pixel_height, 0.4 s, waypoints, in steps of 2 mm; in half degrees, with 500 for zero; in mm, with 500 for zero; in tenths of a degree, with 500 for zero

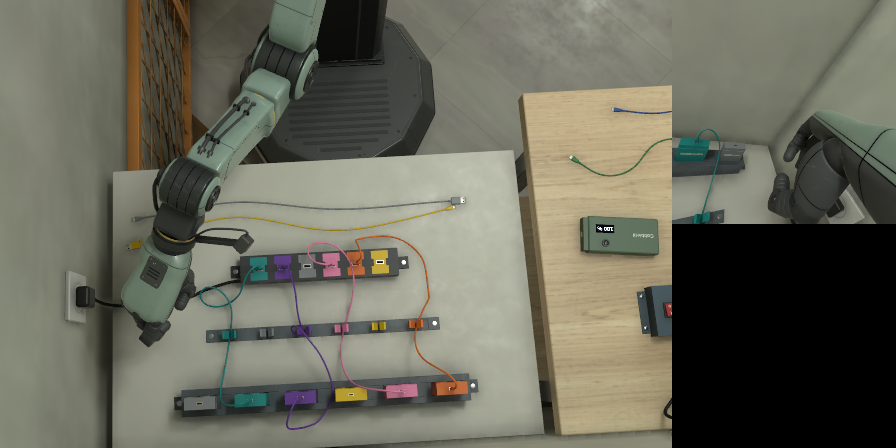R -262 1205 90, -5 97 -24, -52 -23 -82, 10, tips 23 35 129, 23 77 130, 8 53 89, -14 48 80. Base. Camera 2269, 0 98 20, 100 0 0

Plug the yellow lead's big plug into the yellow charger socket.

R165299514501557484499t500500500i500500500m500500501r500500499 B500500500
